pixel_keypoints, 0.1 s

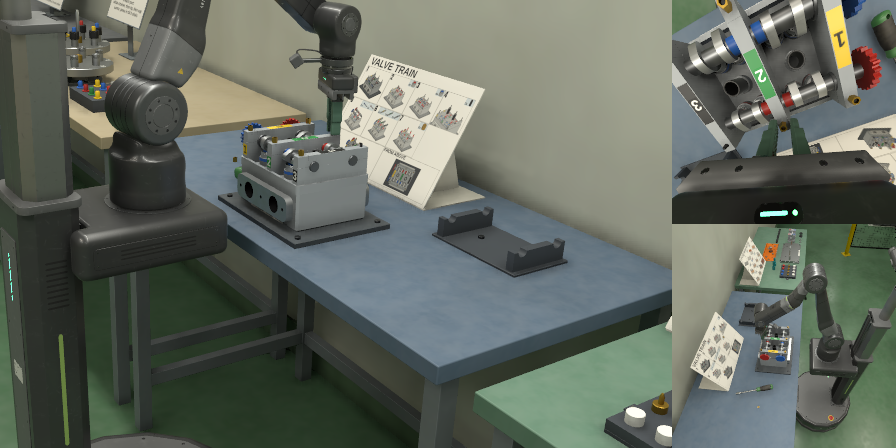R -5 -207 1939, -5 93 36, -29 -36 89, 17. Base. Camera 695, 5 -93 -36

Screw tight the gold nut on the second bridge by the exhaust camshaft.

R499272500500357502493353498 B500500500
